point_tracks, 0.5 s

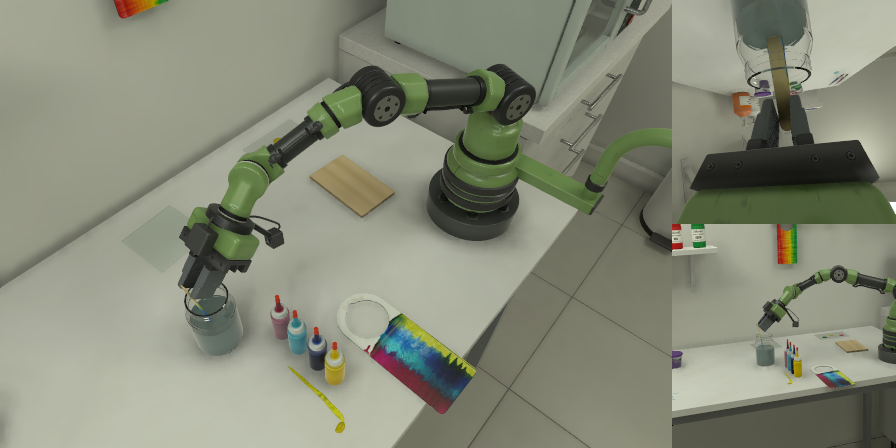R -199 88 729, -47 86 19, 75 50 -43, 17. Camera 775, 0 -64 -76
0: (232.5, 211.7, 0.707)
1: (188.7, 276.8, 0.737)
2: (205.1, 291.1, 0.721)

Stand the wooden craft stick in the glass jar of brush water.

0: (236.6, 221.0, 0.725)
1: (194.2, 284.0, 0.756)
2: (209.1, 297.3, 0.742)
